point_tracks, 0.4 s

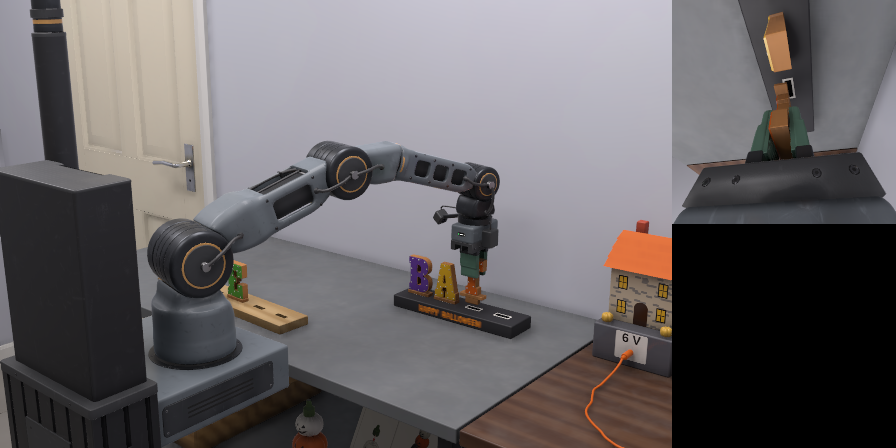R 286 95 1774, 1 96 27, 67 -21 72, 16. Base. Camera 679, -2 -96 -26
0: (474.2, 212.8, 1.742)
1: (467.6, 270.6, 1.761)
2: (477.1, 266.4, 1.787)
base: (0.000, 0.000, 0.000)

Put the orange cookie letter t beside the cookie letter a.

0: (475.8, 212.8, 1.750)
1: (471.5, 269.4, 1.775)
2: (476.8, 267.0, 1.789)
